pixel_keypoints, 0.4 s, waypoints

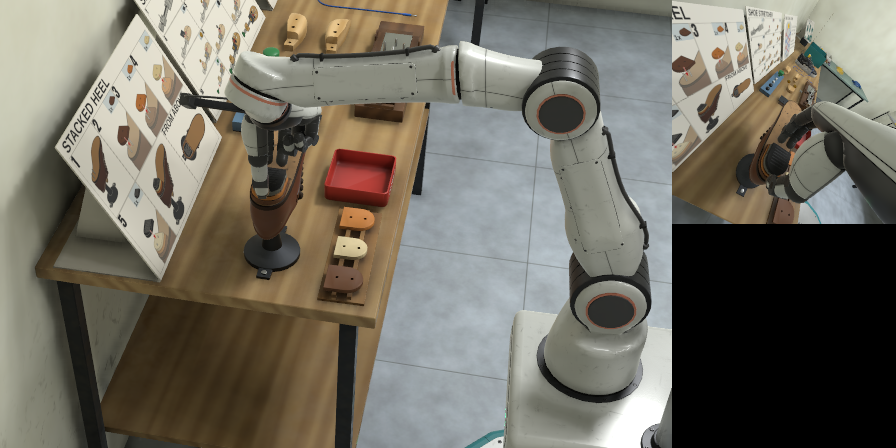R -110 -87 1835, -3 76 65, 18 -64 75, 65, tips 22 23 176, 33 109 178, 9 110 178, -14 57 94, -30 55 85. Camera 1329, 2 -76 -65

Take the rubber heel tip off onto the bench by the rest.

R433334503427445505438404501t500506500i500492500m500494500r500499500l500500500
